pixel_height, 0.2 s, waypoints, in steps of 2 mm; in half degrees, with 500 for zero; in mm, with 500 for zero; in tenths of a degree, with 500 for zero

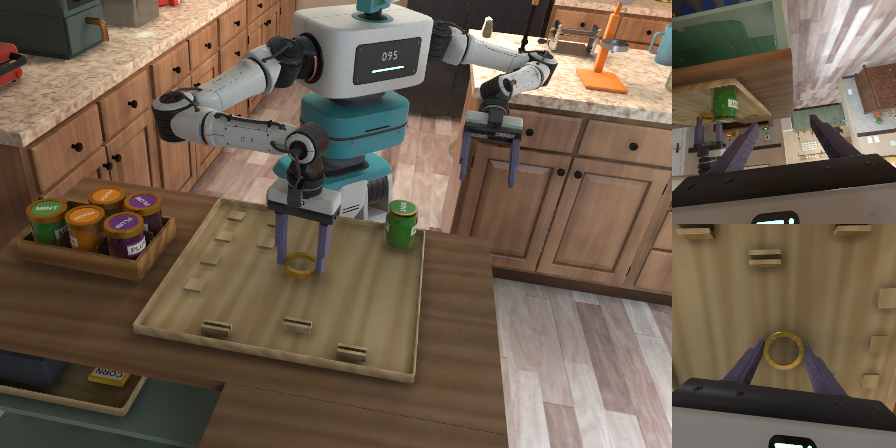R -16 696 927, 0 100 0, -95 0 32, 70. L 381 587 1136, -17 47 -87, 98 0 -19, 95. Base. Camera 1636, 4 54 84, 100 -8 0

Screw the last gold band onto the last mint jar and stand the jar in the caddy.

R315246483500476500490 L486176524500501500500 B500500500
